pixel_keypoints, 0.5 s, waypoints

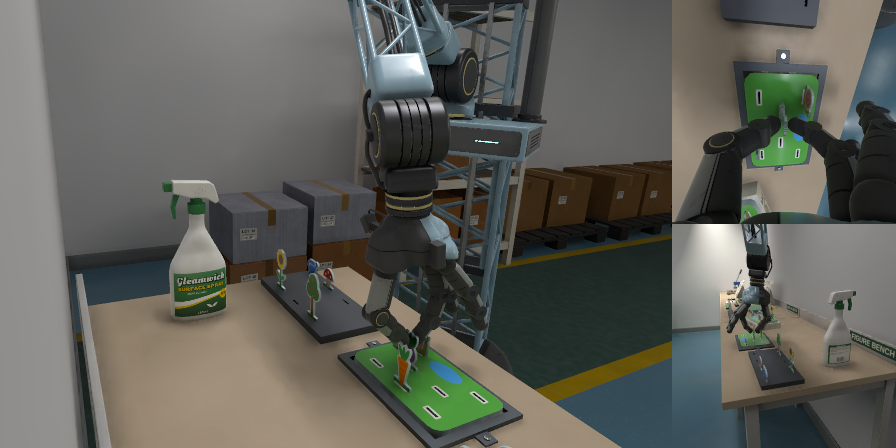R 103 150 694, 6 94 33, 88 -21 44, 9, tips 0 -17 175, 30 101 173, 0 15 177, -30 101 173. Camera 396, 5 -96 -27

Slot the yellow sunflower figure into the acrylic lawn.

R563404486554535485574527489t500497501i500523485m500502501r500523484
